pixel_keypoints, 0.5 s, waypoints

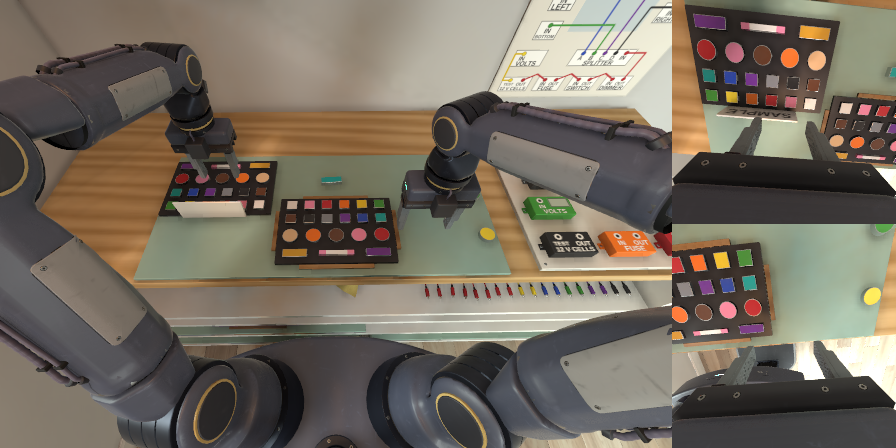R 170 -4 559, 0 55 83, 100 -1 0, 80. L -254 -114 632, 0 55 83, 100 -1 1, 60. Base. Head -1 56. Camera 610, 0 -55 -83

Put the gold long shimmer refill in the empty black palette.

done
